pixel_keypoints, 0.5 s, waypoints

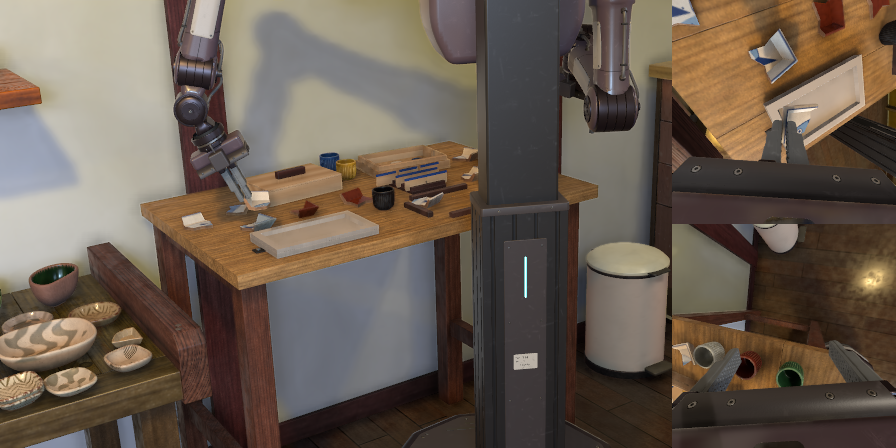R 570 -251 2283, 4 84 55, 69 37 -62, 110. L -190 -62 1943, 46 81 35, 89 -45 -13, 5. Base. Camera 653, -6 -95 -32

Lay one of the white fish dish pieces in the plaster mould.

R738276500 L392409485427472494419481491 B499500500
